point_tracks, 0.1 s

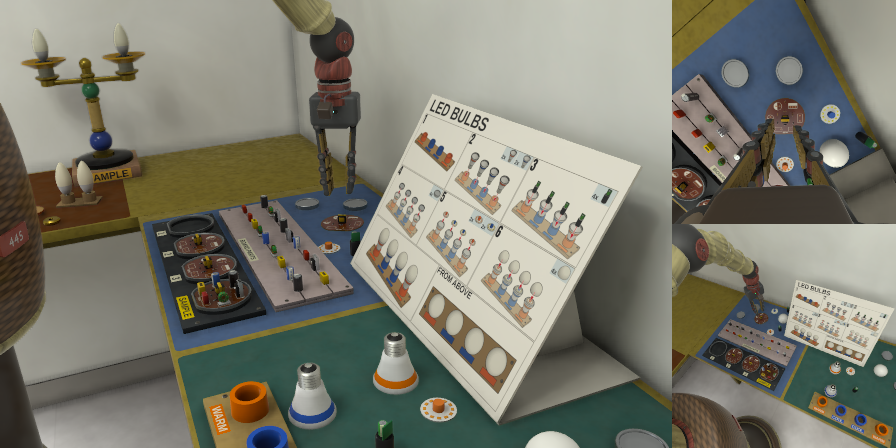R 6 -82 1268, 5 92 38, 98 3 -18, 30. Base. Camera 1286, -6 -92 -39
0: (335.1, 123.2, 1.222)
1: (325.8, 181.8, 1.273)
2: (350.1, 182.1, 1.264)
base: (0.000, 0.000, 0.000)

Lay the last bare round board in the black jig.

0: (336.6, 136.5, 1.233)
1: (327.8, 194.1, 1.284)
2: (352.0, 194.2, 1.275)
